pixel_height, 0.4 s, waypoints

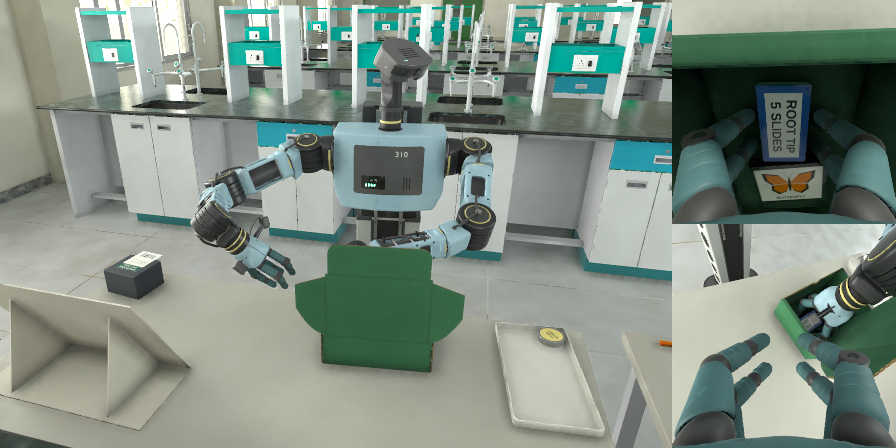R -135 586 1035, 61 76 24, 67 -33 -66, 28, tips 19 -22 131, 19 22 131, -19 22 131, -19 -22 131. L 48 751 1019, 0 100 -1, 18 1 98, 60, tips 19 38 131, 19 -38 131, -19 -38 131, -19 38 131. Base. Camera 771, 0 40 92, 100 1 0

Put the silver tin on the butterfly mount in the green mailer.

R280276185500500500500t500500500i500500500m500500500r500499500 L357313091500500500501i500499500m500500500r500500500 B500500500
